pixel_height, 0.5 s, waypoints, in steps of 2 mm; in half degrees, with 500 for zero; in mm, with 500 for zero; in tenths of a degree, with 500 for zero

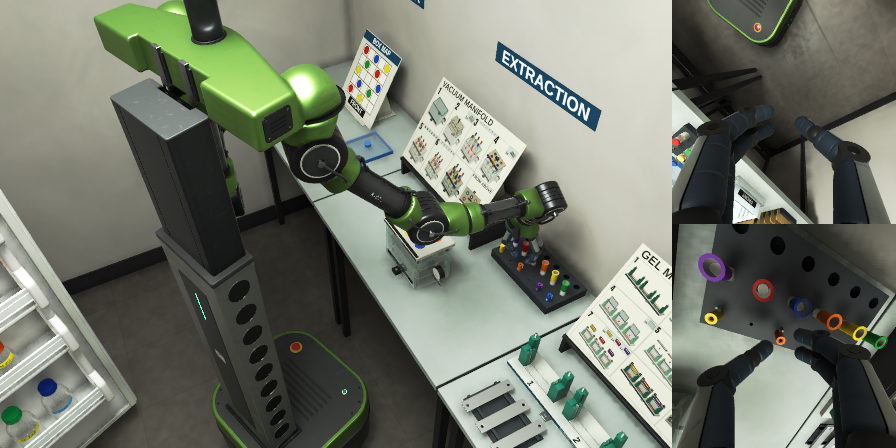R 442 1260 1089, 14 98 -10, 80 -18 -58, 23, tips 0 -21 146, 12 19 146, -12 19 147. L -495 1202 1507, 13 99 -4, -95 14 27, 22, tips 0 20 146, 12 -19 146, -12 -18 146. Base. Camera 2148, -5 71 70, 100 7 0

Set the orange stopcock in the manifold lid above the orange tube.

R520261428500500500501t500500500i500500500m500500501 L215164473499500500501t500500500i500500500m500500500 B500500500
